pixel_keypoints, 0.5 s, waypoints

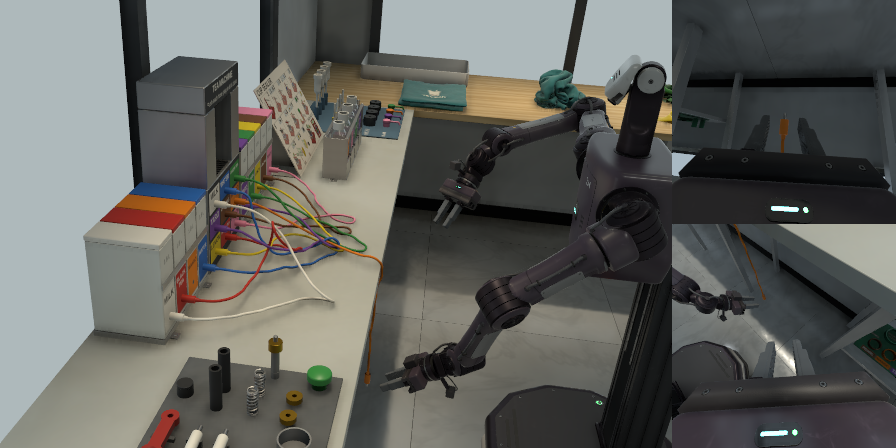R 307 -7 2071, -55 83 -8, -65 -36 66, 24. L 139 420 1912, -79 37 50, -35 39 -85, 40. Base. Camera 1620, 5 -90 -44

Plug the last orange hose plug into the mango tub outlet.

R627444500 L568709507528738506535719506 B500500500
